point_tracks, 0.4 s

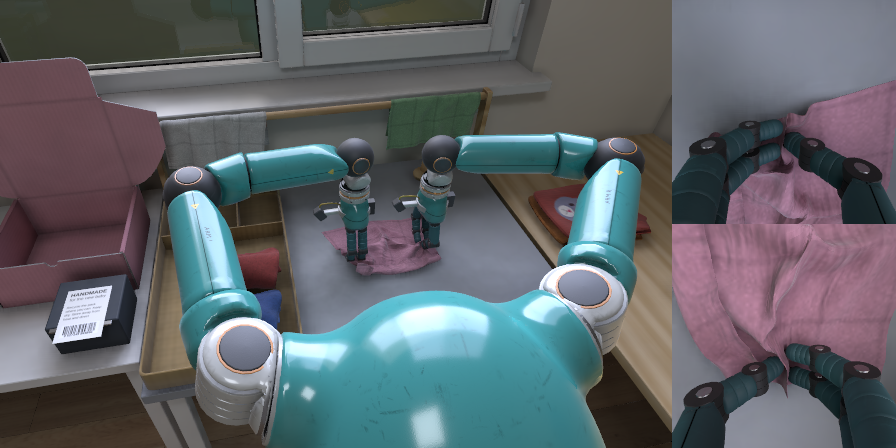R 197 39 1034, 0 72 69, -18 -68 71, 2, tips 0 -9 142, 12 10 145, -12 10 145. L 38 60 1009, 1 79 62, -16 -61 78, 1, tips 0 9 143, 12 -9 145, -12 -10 145. Base. Camera 721, 0 -76 -65
0: (431.3, 199.5, 0.951)
1: (425.0, 243.7, 1.026)
2: (421.9, 236.8, 1.042)
3: (0.000, -0.009, 0.142)
4: (0.012, 0.010, 0.145)
5: (-0.012, 0.010, 0.145)
10: (353.1, 206.1, 0.935)
11: (351.4, 247.5, 1.017)
12: (353.3, 253.8, 1.001)
13: (0.000, 0.009, 0.143)
14: (0.012, -0.009, 0.145)
15: (-0.012, -0.010, 0.145)
base: (0.000, 0.000, 0.000)

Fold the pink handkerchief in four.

0: (431.3, 200.9, 0.954)
1: (425.0, 244.7, 1.029)
2: (422.1, 238.3, 1.044)
3: (0.000, -0.006, 0.142)
4: (0.012, 0.007, 0.144)
5: (-0.012, 0.007, 0.144)
10: (353.1, 207.5, 0.938)
11: (351.4, 249.1, 1.019)
12: (353.2, 255.1, 1.003)
13: (0.000, 0.004, 0.142)
14: (0.012, -0.005, 0.144)
15: (-0.012, -0.005, 0.144)
